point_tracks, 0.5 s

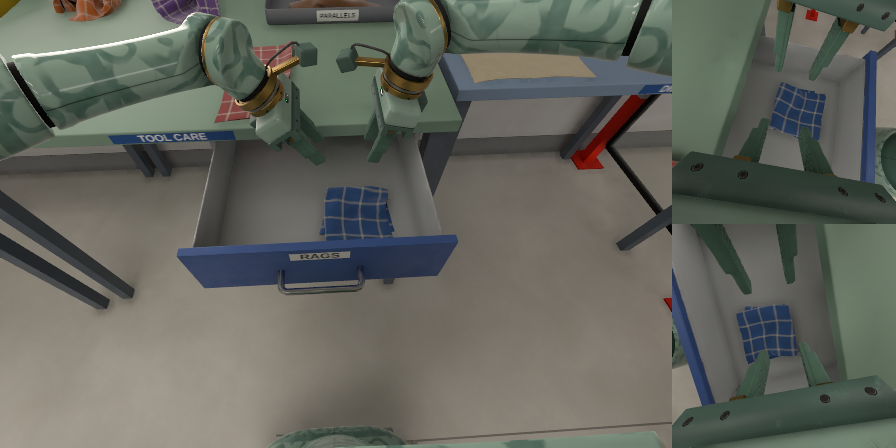R 65 -139 558, -23 49 84, -7 -87 49, 42. L -34 -135 554, 55 39 74, 7 86 -50, 42. Base. Head -3 56. Camera 1270, 0 -56 -83
0: (399.8, 84.8, 0.457)
1: (374.4, 157.0, 0.542)
2: (369.9, 130.8, 0.573)
10: (266.9, 98.9, 0.465)
11: (316.2, 159.1, 0.538)
12: (314.8, 132.8, 0.570)
base: (0.000, 0.000, 0.000)
head: (-0.053, 0.979)

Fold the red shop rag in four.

0: (359.6, 43.5, 0.443)
1: (324.8, 122.1, 0.516)
2: (323.3, 98.1, 0.549)
10: (212.0, 41.5, 0.430)
11: (259.2, 122.4, 0.508)
12: (261.5, 98.1, 0.542)
